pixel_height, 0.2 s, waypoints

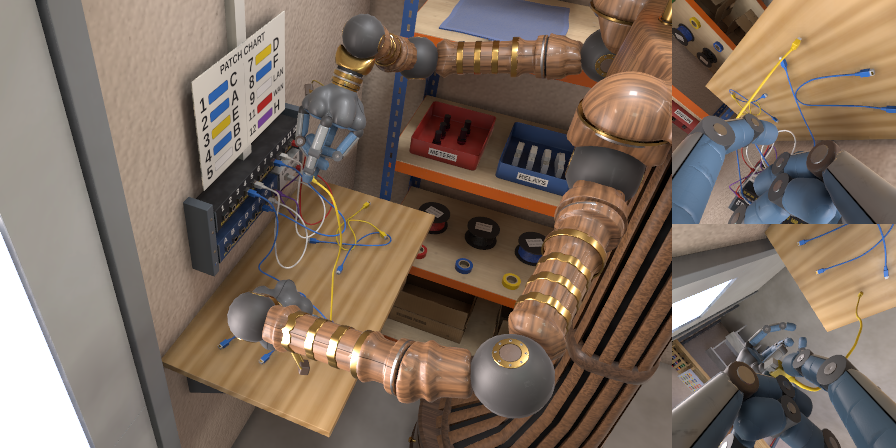R -10 750 1005, -32 85 -42, 93 20 -30, 0, tips 0 19 148, 11 1 180, 0 -24 109, -17 -1 183. L -34 990 834, 21 73 65, -22 68 -70, 0, tips 0 -21 147, 22 0 179, 0 24 105, -22 0 179. Base. Camera 1254, 3 66 75, 100 -5 0

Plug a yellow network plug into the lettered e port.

R311171504t500507491i487499493m500499504r513501494 L294313264t500495493i500500500m500502506r499500500 B500500500
